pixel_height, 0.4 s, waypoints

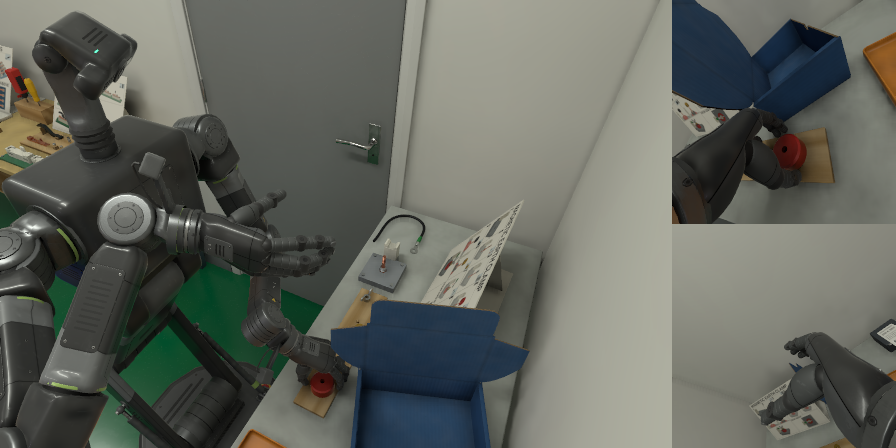R -49 397 466, 77 13 63, 61 14 -78, 96, tips 15 -12 123, 21 106 124, 4 106 125, -13 107 122, -28 104 102. L -34 930 514, 7 100 0, -99 7 8, 64, tips 15 -9 125, 23 -89 126, 6 -88 125, -10 -40 65, -21 -39 59. Base. Camera 962, 0 66 75, 100 0 0

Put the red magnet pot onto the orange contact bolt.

R301218565500500500500t500500500 L322381030500500500501t500501500i501503499m500502500r500499501l500500501 B500500500
